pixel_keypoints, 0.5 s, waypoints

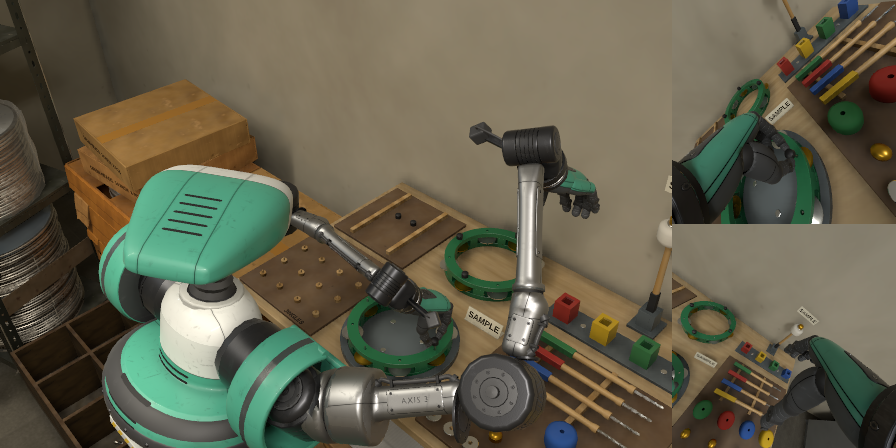R 344 -2 1118, 6 80 60, 74 -44 50, 96, tips 15 -12 123, 21 106 124, 4 106 125, -13 107 122, -28 104 102. L 195 227 1388, 6 80 60, -80 40 -45, 4, tips 15 -33 124, 16 -60 125, 6 -44 67, -10 -42 60, -22 -40 54. Base. Camera 1107, -6 -80 -60

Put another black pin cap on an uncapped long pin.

R721402500 L597604502593673503599666501t500496499i500504499m500500500r500500499l500500500 B500500500
